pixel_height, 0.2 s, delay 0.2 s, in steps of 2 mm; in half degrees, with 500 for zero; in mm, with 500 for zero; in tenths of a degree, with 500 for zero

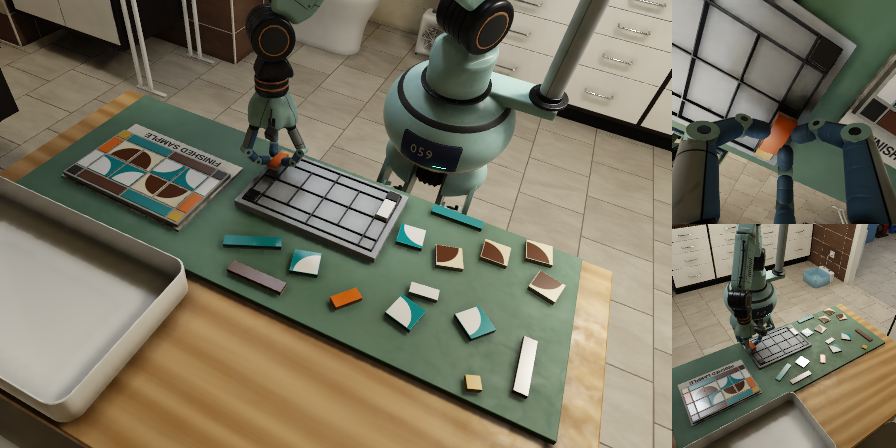R -65 621 752, 4 99 -10, -90 8 44, 23, tips 0 -24 132, 14 9 131, -14 10 131. Base. Camera 1516, 7 72 69, 100 -9 0

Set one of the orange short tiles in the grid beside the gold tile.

R272165443501499500485t500507496i500494498m499494499 B500500500
